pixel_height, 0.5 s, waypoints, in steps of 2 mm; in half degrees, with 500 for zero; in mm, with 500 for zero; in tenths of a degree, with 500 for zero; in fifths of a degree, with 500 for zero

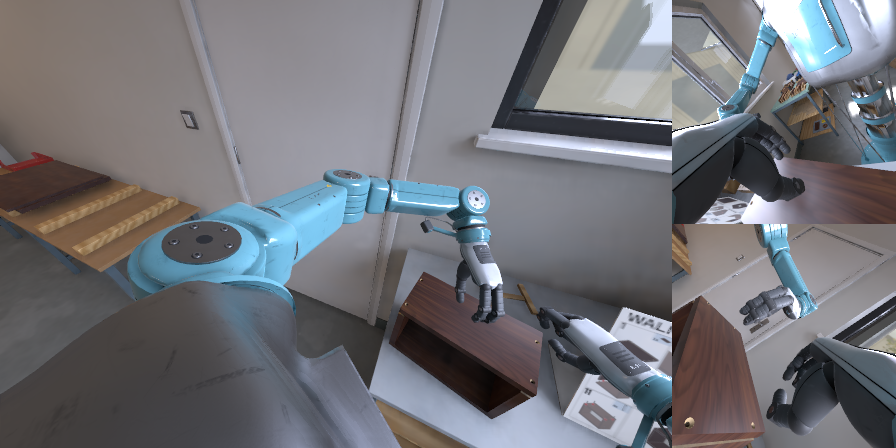R 419 448 215, 8 80 60, -28 -56 78, 8, tips 18 31 106, 18 64 108, 7 44 74. L 285 437 265, -3 96 -28, -15 27 95, 40, tips 15 -19 125, 21 -74 125, 4 -75 125. Base. Head 60 39. Camera 1488, 0 62 78, 100 0 0

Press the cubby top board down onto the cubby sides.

R545332520500500500501t500500500i500500500m500500500 L468306525500500500499t500500500 B542470646
